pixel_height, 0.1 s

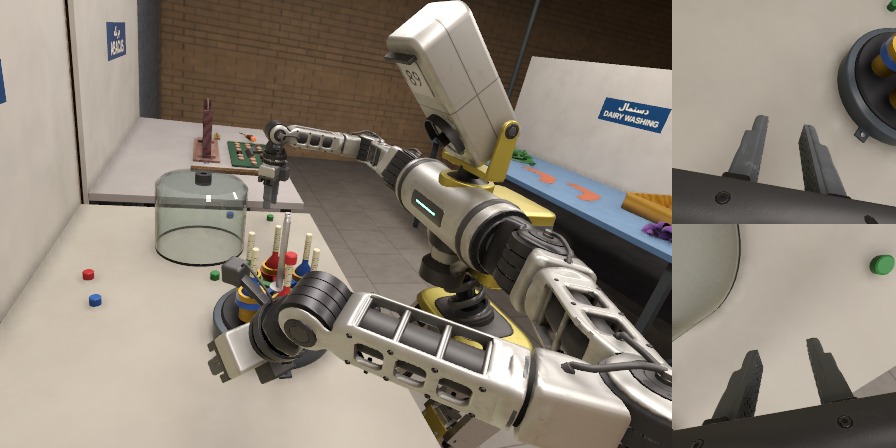R -126 451 1169, 0 100 0, 23 0 97, 42. L -78 400 440, -47 77 44, 69 0 72, 30. Base. Camera 571, 6 39 92, 99 -16 0

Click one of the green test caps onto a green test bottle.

R270202098500501500500 L229358171500500500500 B500500500
